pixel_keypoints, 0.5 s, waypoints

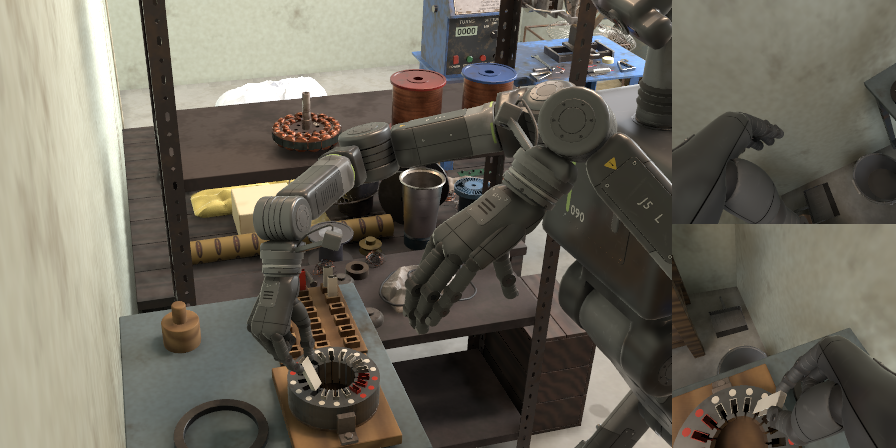R -52 210 1305, 37 81 45, -52 58 -62, 5, tips 15 32 124, 16 60 125, 7 45 63, -10 43 56, -22 42 51. L 137 82 917, 0 86 50, 94 -17 29, 96, tips 15 12 123, 21 -106 124, 4 -106 125, -13 -107 122, -28 -104 102. Camera 964, 0 -86 -50

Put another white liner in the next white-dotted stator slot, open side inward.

R432620505468702503461716505t500508498i501492498m500500500r500500500l500500500 L633466500
